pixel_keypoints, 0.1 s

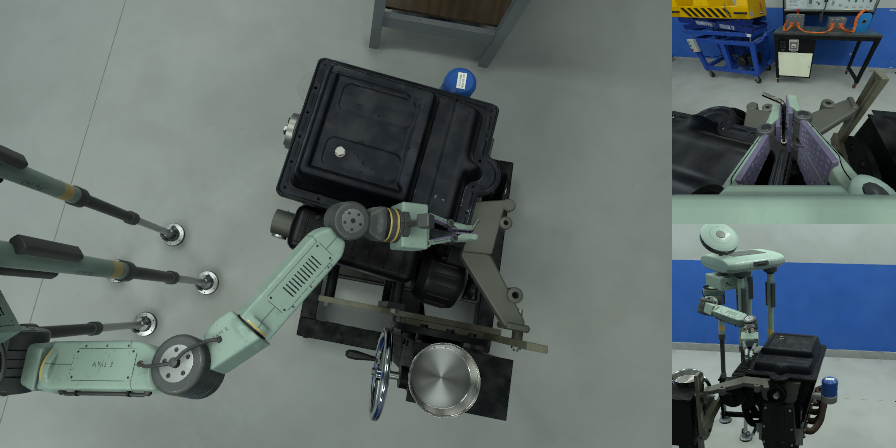R 251 17 879, 95 9 31, -5 99 -16, 4. Camera 1885, 0 -17 -99

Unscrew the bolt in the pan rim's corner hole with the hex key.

R574527496625506501627520503
